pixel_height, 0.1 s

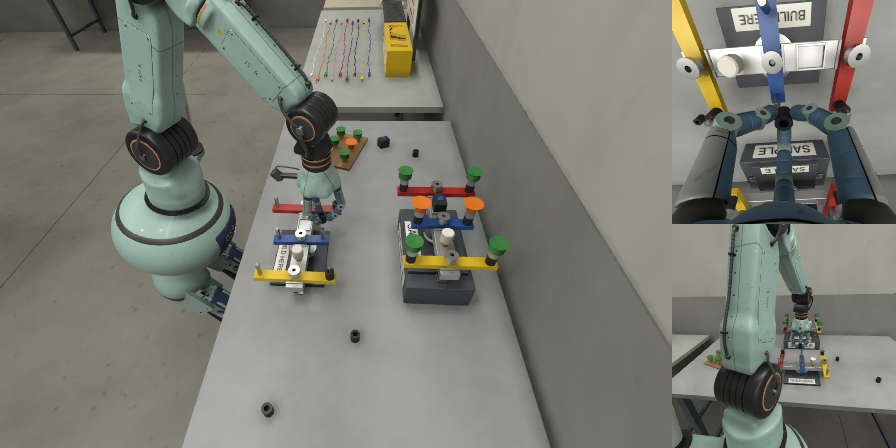R -52 571 568, 1 100 1, 61 -1 79, 16, tips 0 -16 146, 14 8 146, -14 8 146. Base. Camera 723, -2 73 69, 100 3 0

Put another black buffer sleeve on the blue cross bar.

R321220142499500500485t500504498i494496497m506496497 B500500500
